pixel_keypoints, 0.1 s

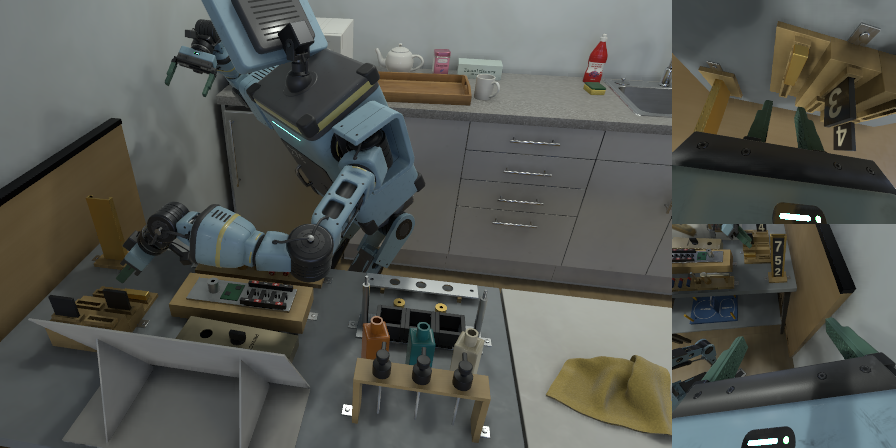R -467 -430 1519, -27 93 -25, -96 -29 -1, 110. L -492 113 1144, -66 56 50, -17 54 -83, 32. Base. Camera 816, 1 -84 -55

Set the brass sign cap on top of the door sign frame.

R364246500 L317543509289594509300574508 B500500500
